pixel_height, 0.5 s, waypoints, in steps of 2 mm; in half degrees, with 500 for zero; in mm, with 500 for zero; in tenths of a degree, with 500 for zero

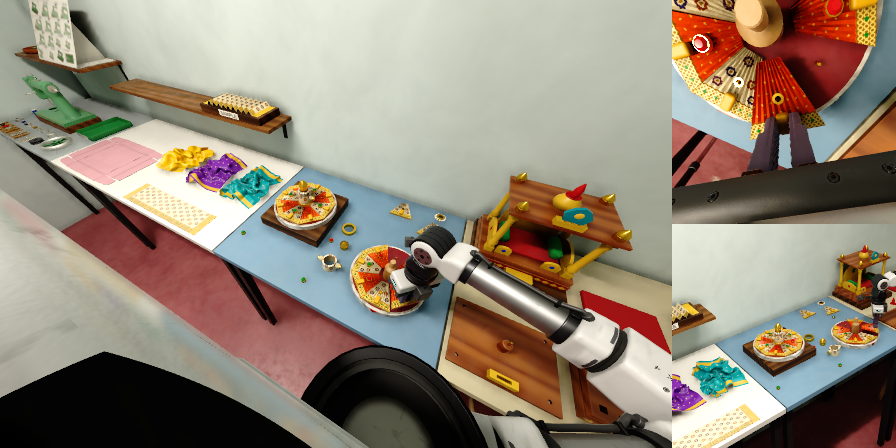R 186 574 255, -1 100 -1, 96 1 27, 13. Base. Camera 1449, 0 74 67, 100 0 0

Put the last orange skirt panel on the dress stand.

R405297434500500501487 B500500500
